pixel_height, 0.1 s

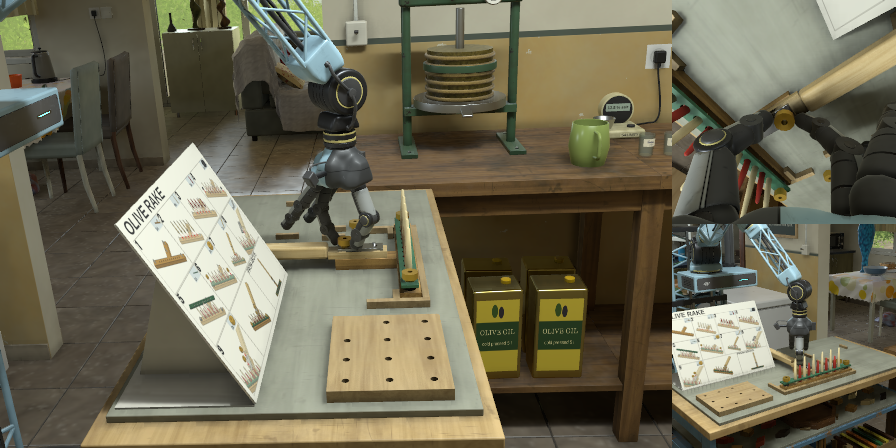R -7 490 1276, 0 100 0, -77 1 64, 28, tips 0 -27 176, 30 123 158, 0 25 178, -30 119 162. Base. Camera 565, -2 34 94, 100 5 0

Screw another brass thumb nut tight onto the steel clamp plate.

R344235075500516500495t500503500i500502498m500498500r500505495 B500500500
